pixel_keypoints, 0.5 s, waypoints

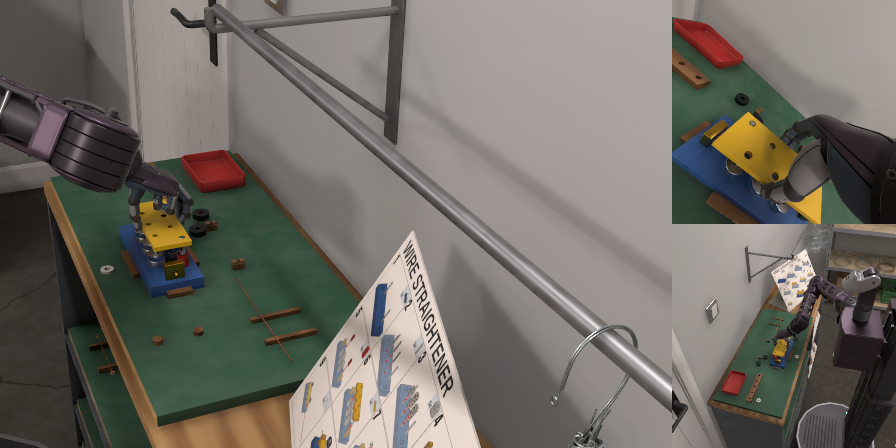R -284 -6 1569, -3 87 50, 91 -19 37, 55, tips 13 7 105, 20 74 105, 5 74 105, -8 35 47, -18 35 43. Base. Camera 841, 3 -88 -47

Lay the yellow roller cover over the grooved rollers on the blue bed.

R319410506306514508342505504t502522497i499489500m500489498r499501500l500500500 B500500500
